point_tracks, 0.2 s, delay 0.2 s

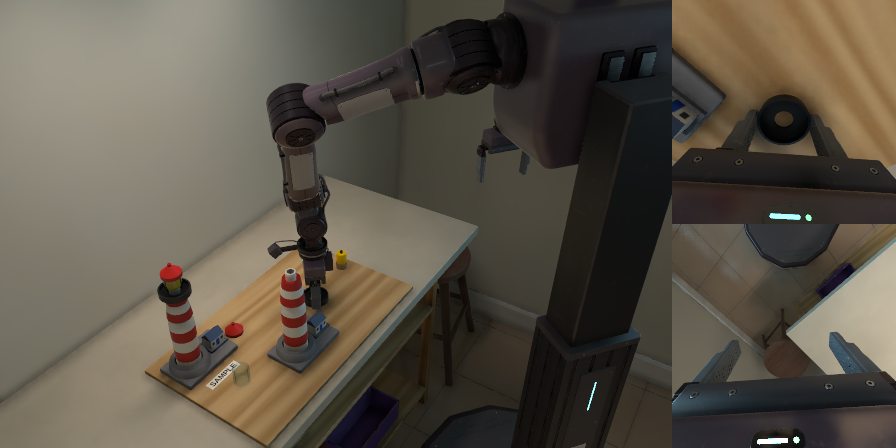R 418 -129 1613, 2 83 56, -95 18 -23, 110. L -51 168 1530, 2 83 56, -12 -55 83, 64. Base. Camera 1021, -2 -83 -56
0: (506.9, 128.5, 1.546)
1: (523.7, 167.6, 1.628)
2: (477.6, 176.2, 1.598)
10: (311.6, 252.7, 1.463)
11: (312.0, 282.1, 1.564)
12: (315.4, 304.6, 1.495)
base: (0.000, 0.000, 0.000)

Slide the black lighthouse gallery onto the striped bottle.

0: (507.0, 128.6, 1.545)
1: (523.8, 167.7, 1.628)
2: (477.6, 176.2, 1.598)
10: (310.4, 231.2, 1.426)
11: (310.9, 263.3, 1.526)
12: (314.1, 284.2, 1.460)
